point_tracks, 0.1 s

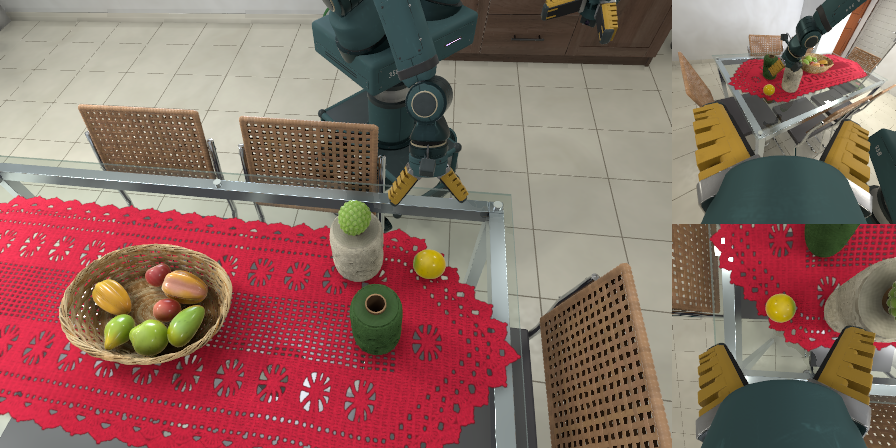R 176 -44 837, 8 88 47, -100 5 8, 87. L 468 -392 854, -68 72 -14, -69 -57 44, 87. Camera 844, -9 -58 -81
0: (427.5, 140.6, 0.780)
1: (454.2, 199.1, 0.833)
2: (398.3, 202.0, 0.841)
10: (607.9, -13.9, 0.871)
11: (547.4, 15.2, 0.878)
12: (597.9, 35.2, 0.831)

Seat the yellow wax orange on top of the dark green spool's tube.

0: (433.8, 162.4, 0.808)
1: (459.4, 217.7, 0.861)
2: (405.1, 220.3, 0.869)
10: (607.9, -13.8, 0.871)
11: (547.2, 15.3, 0.877)
12: (597.8, 35.4, 0.830)
